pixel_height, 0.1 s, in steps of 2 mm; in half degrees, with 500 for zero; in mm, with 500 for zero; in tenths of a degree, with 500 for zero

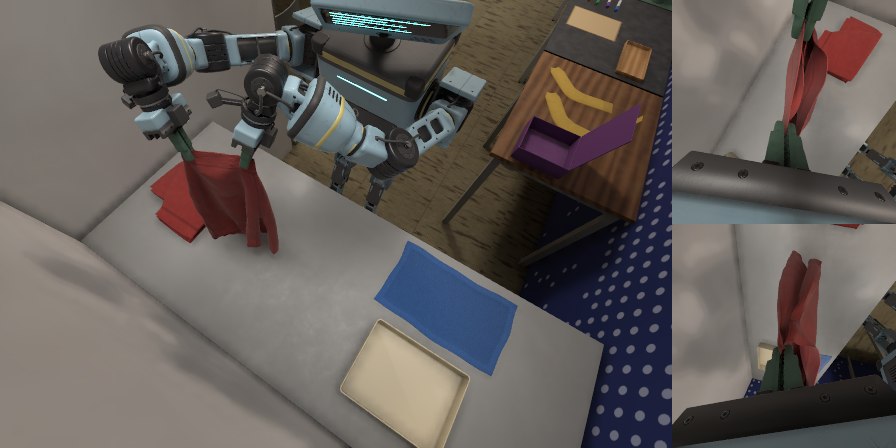R -324 592 455, 24 91 -32, 19 28 94, 3. L -188 585 432, -37 91 -21, 21 30 93, 4. Base. Camera 1907, 3 90 43, 100 -4 0

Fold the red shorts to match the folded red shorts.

R188161655494504503501 L243170660495503502496 B500500500
